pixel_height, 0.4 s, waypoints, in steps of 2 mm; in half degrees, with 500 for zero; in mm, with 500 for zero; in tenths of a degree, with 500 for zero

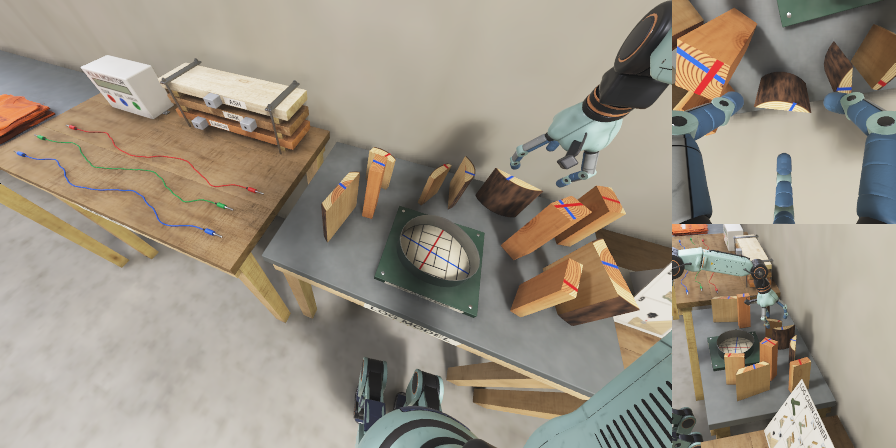R 456 358 399, 17 96 21, -41 -13 90, 88, tips 0 -52 147, 45 26 146, -45 26 146. Base. Camera 1417, 0 83 56, 100 0 0

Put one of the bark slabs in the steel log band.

R546156529508539533501t500500500i500500500m500500500 B500500500
